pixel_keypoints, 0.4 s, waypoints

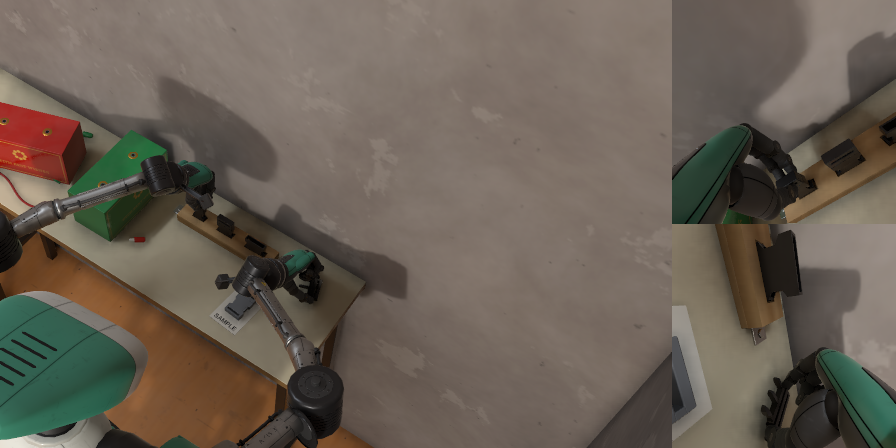R -52 134 1908, 52 59 62, 22 -80 56, 28, tips 13 17 124, 15 75 125, 6 43 71, -10 40 63, -21 39 57. L -295 -47 1928, -9 56 82, -52 68 -52, 7, tips 15 -35 124, 24 -57 126, 6 -57 125, -10 -42 56, -22 -42 51. Camera 2455, 9 -57 -82

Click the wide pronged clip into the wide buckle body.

R440542491472596493475576489t503516498i502483497m500500495r500500496l500500498 L362419503359476502369461504t500501500i500498500m500499500r500500500l501501501
